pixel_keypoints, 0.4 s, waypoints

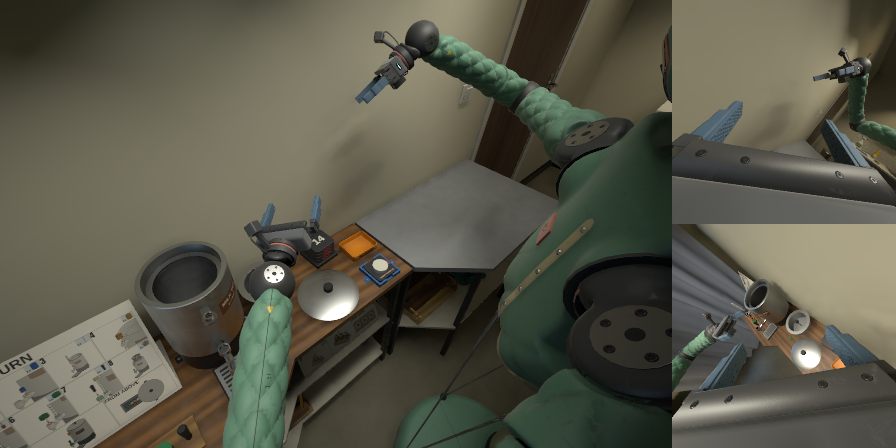R 76 -346 891, -72 67 17, -10 -34 93, 110. L -99 -43 760, 11 -76 64, 94 -13 -32, 110. Camera 970, 0 -74 -67

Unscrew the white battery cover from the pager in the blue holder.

R559262500531310500523311500 L481555639497500675454528631
